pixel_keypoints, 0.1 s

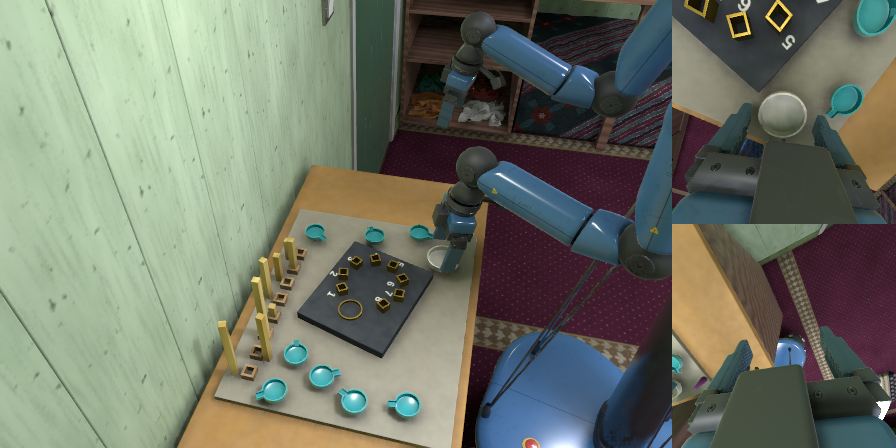R 286 -280 1421, -12 66 74, 47 -62 63, 94. L 230 55 1210, -14 72 68, -4 -69 73, 85. Camera 935, -3 -73 -69

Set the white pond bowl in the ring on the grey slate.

R627269500 L622482506
